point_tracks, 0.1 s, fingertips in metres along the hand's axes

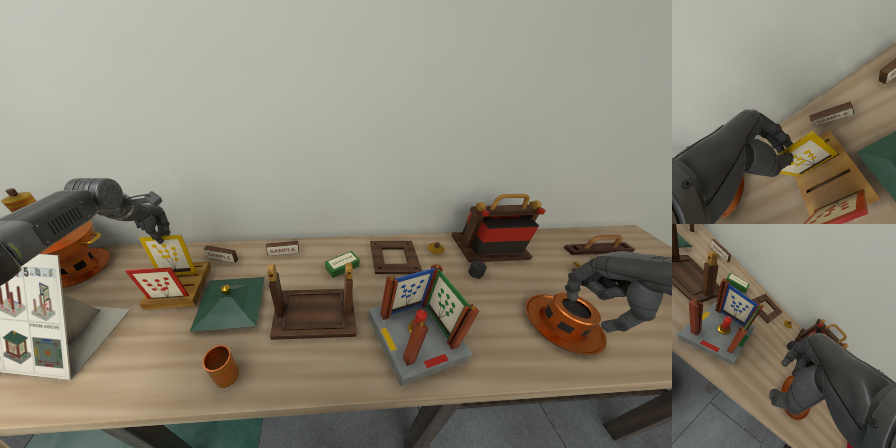R 411 136 411, 1 80 60, -23 -58 78, 25, tips 15 19 124, 15 75 125, 6 43 74, -10 40 66, -21 39 59. L -505 40 739, 0 83 56, 8 55 -83, 0, tips 15 -40 124, 23 -54 125, 6 -54 125, -10 -40 60, -21 -40 54. Base. Camera 661, 0 -80 -61
0: (644.0, 253.3, 0.339)
1: (605.5, 320.0, 0.393)
2: (576.8, 296.3, 0.429)
3 thumb: (0.015, 0.019, 0.124)
4 index: (0.015, 0.075, 0.125)
5 middle: (0.006, 0.043, 0.074)
6 ring: (-0.010, 0.040, 0.066)
7 little: (-0.021, 0.039, 0.059)
10: (142.9, 200.3, 0.672)
11: (158.7, 238.9, 0.731)
12: (162.1, 234.8, 0.747)
13 thumb: (0.015, -0.040, 0.124)
14 index: (0.023, -0.054, 0.125)
15 middle: (0.006, -0.054, 0.125)
16 ring: (-0.010, -0.040, 0.060)
17 little: (-0.021, -0.040, 0.054)
base: (0.000, 0.000, 0.000)

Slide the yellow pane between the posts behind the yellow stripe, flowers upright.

0: (644.6, 253.5, 0.339)
1: (605.8, 320.2, 0.393)
2: (577.2, 296.5, 0.428)
5 middle: (0.006, 0.044, 0.074)
7 little: (-0.021, 0.040, 0.059)
10: (143.2, 187.9, 0.642)
11: (159.4, 229.2, 0.701)
12: (163.2, 225.1, 0.717)
13 thumb: (0.016, -0.052, 0.120)
14 index: (0.023, -0.049, 0.123)
15 middle: (0.005, -0.047, 0.122)
16 ring: (-0.010, -0.041, 0.058)
17 little: (-0.021, -0.041, 0.053)
